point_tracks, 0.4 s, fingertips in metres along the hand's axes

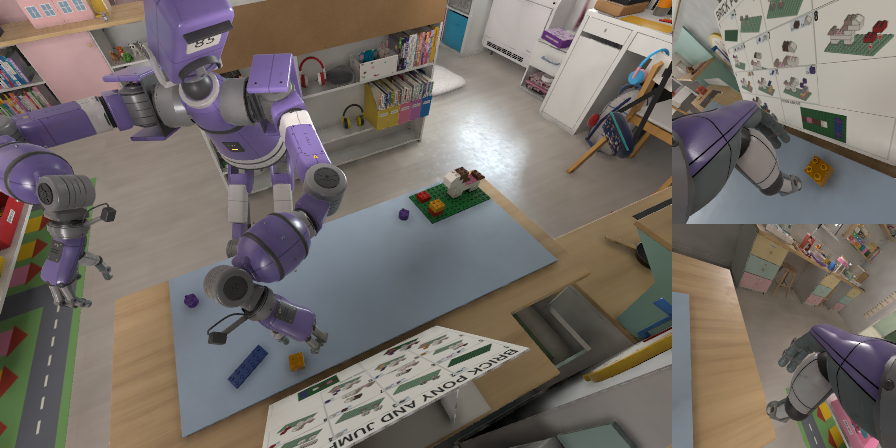R -535 143 690, 6 64 77, -34 73 -59, 51, tips 14 14 124, 23 80 126, 7 80 125, -10 40 66. L -77 255 665, 6 64 76, -98 -11 16, 50, tips 15 -15 125, 24 -79 125, 6 -79 125, -10 -41 66. Base. Camera 753, -5 -64 -77
0: (53.6, 257.2, 0.598)
1: (106.4, 273.9, 0.711)
2: (81.0, 301.3, 0.669)
3 thumb: (0.014, 0.014, 0.124)
4 index: (0.023, 0.080, 0.126)
5 middle: (0.007, 0.080, 0.125)
6 ring: (-0.010, 0.040, 0.066)
10: (289.4, 319.1, 0.573)
11: (283.3, 339.1, 0.671)
12: (314.6, 344.6, 0.659)
13 thumb: (0.015, -0.015, 0.125)
14 index: (0.024, -0.079, 0.125)
15 middle: (0.006, -0.079, 0.125)
16 ring: (-0.010, -0.041, 0.066)
base: (0.000, 0.000, 0.000)

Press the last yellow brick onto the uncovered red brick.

0: (53.6, 257.1, 0.598)
1: (106.5, 273.8, 0.711)
2: (80.9, 301.4, 0.669)
3 thumb: (0.015, 0.013, 0.124)
10: (287.1, 323.2, 0.572)
11: (283.2, 338.1, 0.675)
12: (311.2, 352.9, 0.652)
14 index: (0.024, -0.080, 0.125)
15 middle: (0.006, -0.080, 0.125)
